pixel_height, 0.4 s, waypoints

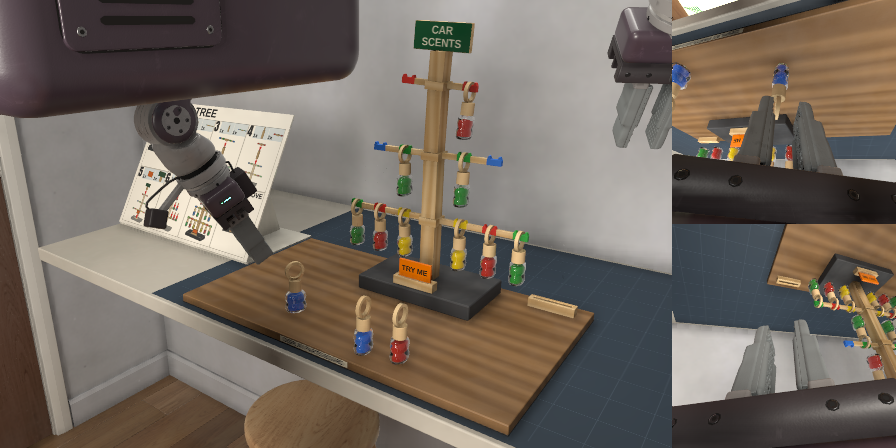R 306 107 593, 5 86 50, -99 -3 16, 21. L -118 307 793, 44 87 22, -44 -1 90, 21. Base. Camera 432, 0 32 95, 100 1 0

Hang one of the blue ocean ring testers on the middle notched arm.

R639130325 L278271083500502499500 B500500500
